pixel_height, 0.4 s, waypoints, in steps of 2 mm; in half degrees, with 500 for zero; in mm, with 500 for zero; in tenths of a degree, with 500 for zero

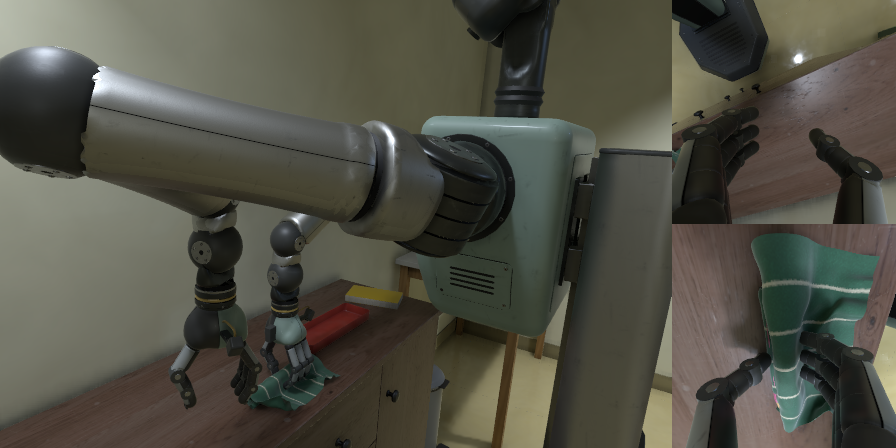R -87 538 896, 2 100 -1, 85 -2 -52, 31, tips 0 -24 143, 23 25 146, 0 25 146, -23 24 146. L -165 405 616, 0 100 0, -88 0 -47, 57, tips 0 38 145, 23 -37 146, 0 -37 147, -23 -37 147. Base. Camera 1359, 1 21 98, 100 -5 0

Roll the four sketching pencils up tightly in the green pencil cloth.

R284375408500500499509t500495502i500502501m500502501r500503501 L215390477500500500501t500500500i500500500m500500500r500500500 B500500500
